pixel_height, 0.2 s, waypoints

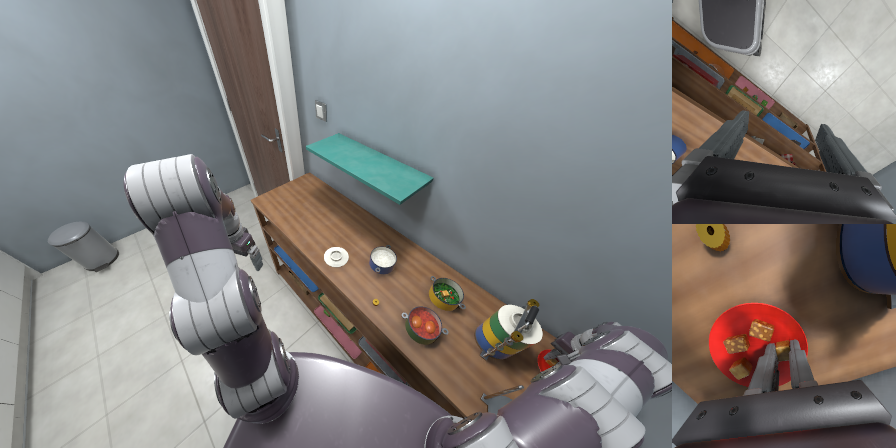R 711 835 193, 0 100 1, -48 -1 88, 19. L -292 594 416, 0 100 0, -95 0 31, 94. Base. Camera 862, 0 71 70, 100 0 0

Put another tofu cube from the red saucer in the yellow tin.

R560359064500498500499 L244260268500500500500 B500500500
